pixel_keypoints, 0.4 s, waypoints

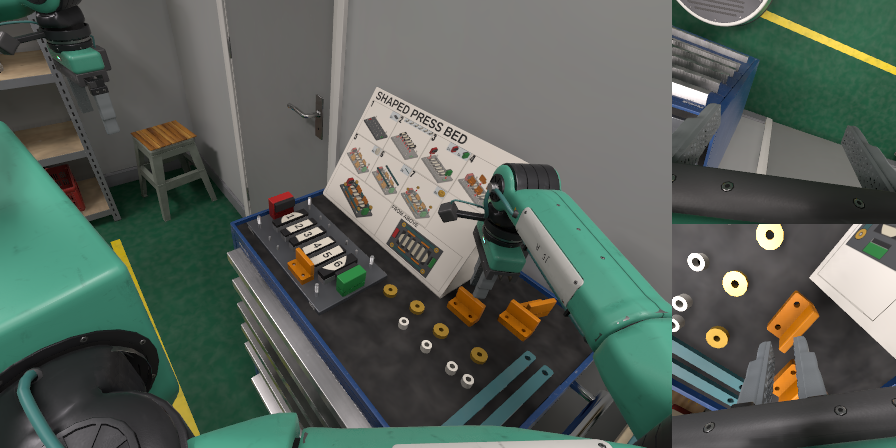R 254 110 669, -6 77 64, 10 -63 77, 18. L -442 -201 700, -5 77 64, -73 -47 50, 110. Base. Camera 593, 5 -76 -64

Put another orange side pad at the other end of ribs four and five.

R734523518710608517697584515 L237235500249321500278355500 B500500500
